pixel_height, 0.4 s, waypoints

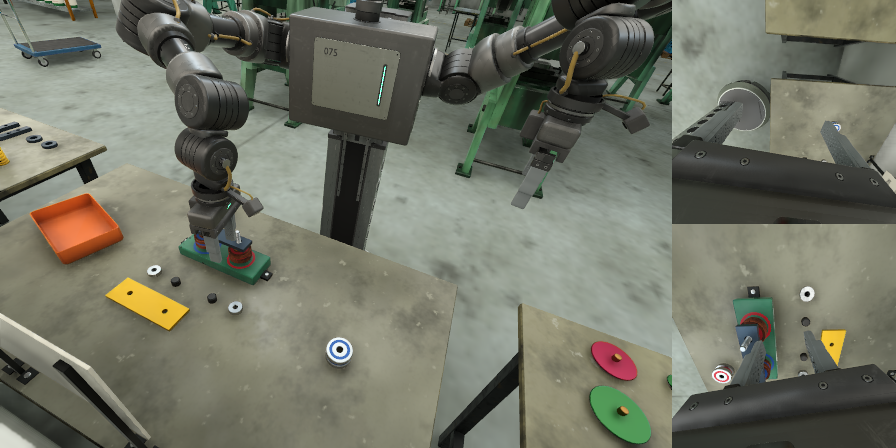R -183 481 468, 0 100 0, -21 0 -98, 55. L 353 275 462, 0 100 0, -54 0 -84, 110. Base. Camera 612, 6 65 76, 100 -10 0

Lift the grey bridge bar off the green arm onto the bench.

R219226110501522500500 L525183338500500500500 B500500500
